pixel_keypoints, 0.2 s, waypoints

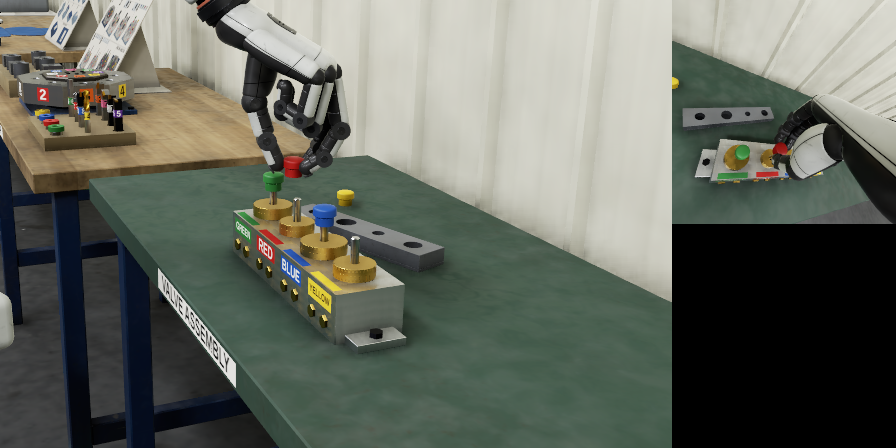R -54 -83 1125, -3 95 32, 100 2 1, 17, tips 22 47 176, 34 86 178, 9 85 178, -15 61 80, -31 60 72. Base. Camera 1275, 3 -95 -31

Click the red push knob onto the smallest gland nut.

R460272496450417496469417496t501520493i498490497m499489496r500500500l501500500 B500500500
